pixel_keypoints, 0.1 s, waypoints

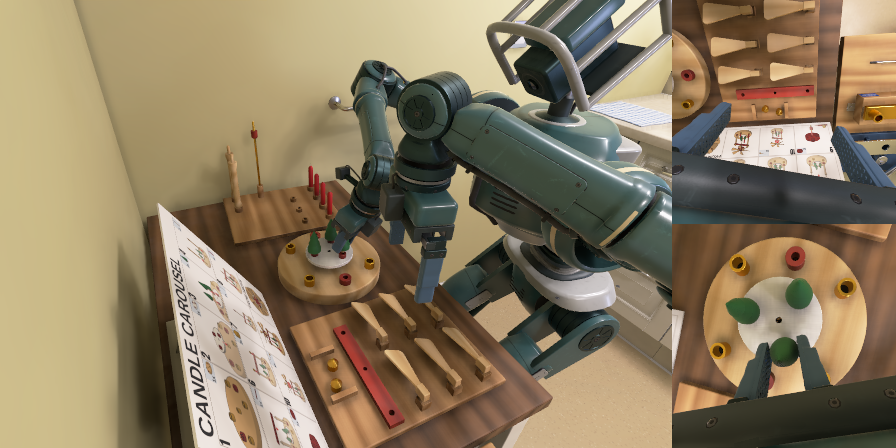R 16 41 833, -33 63 71, 63 -41 66, 29. L 98 51 514, -2 83 55, 15 55 -82, 110. Base. Camera 1388, 2 -83 -55

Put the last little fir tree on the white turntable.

R527475503500536506512523500 L585436498588606500558513499 B500500500
